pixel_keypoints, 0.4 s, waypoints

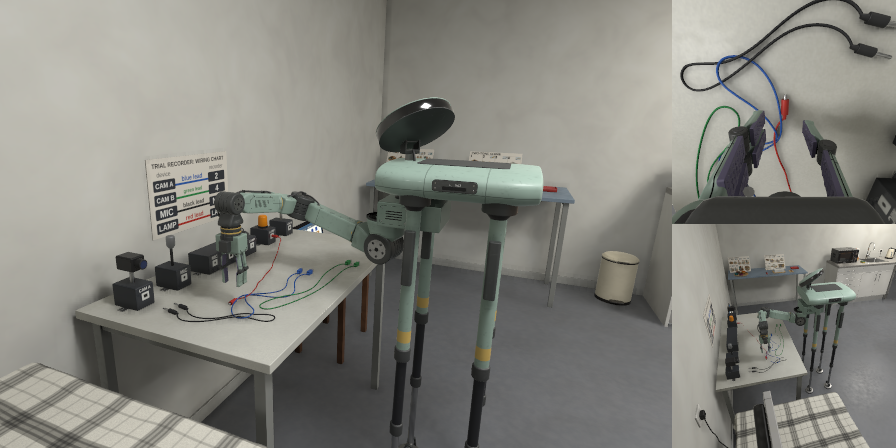R -329 173 1340, -2 97 25, -94 -10 33, 48. Base. Camera 598, 2 -97 -25

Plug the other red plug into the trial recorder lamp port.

R394532494405587494387583493 B500500500
